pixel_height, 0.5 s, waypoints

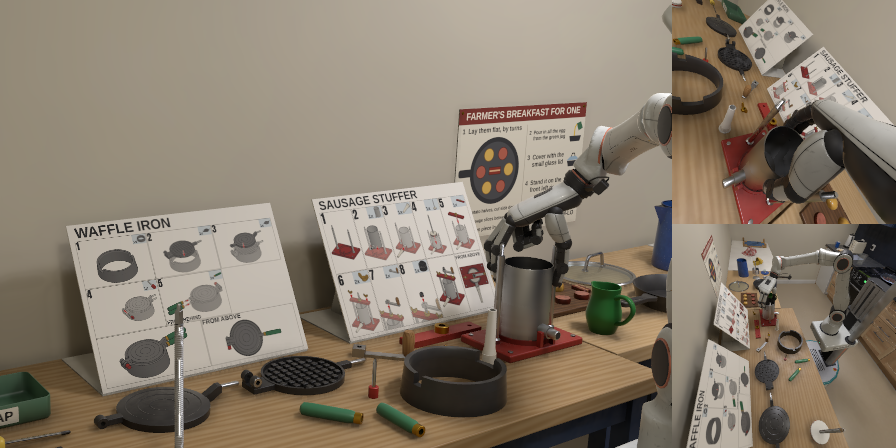R 405 545 1867, -1 100 -3, -97 0 24, 92, tips 22 12 177, 34 125 178, 9 124 178, -14 61 79, -31 60 72. Base. Camera 691, 1 24 97, 100 -4 0

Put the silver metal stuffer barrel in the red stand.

R528275142501500500506t499497500i500503500m500503500r500500500l501500500 B500500500
